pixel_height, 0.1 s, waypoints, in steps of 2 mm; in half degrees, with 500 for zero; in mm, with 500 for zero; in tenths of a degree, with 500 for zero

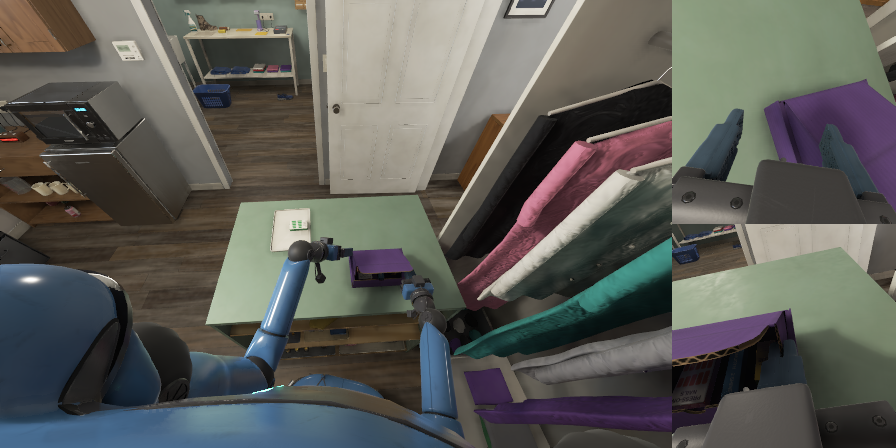R 268 756 407, -6 32 94, 100 0 6, 2. L 14 708 461, 51 70 50, 85 -34 -40, 78. Base. Camera 1738, 0 77 64, 100 0 0

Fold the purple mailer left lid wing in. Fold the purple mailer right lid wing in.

R406268490499500501498 L352244510471531488514 B500500500
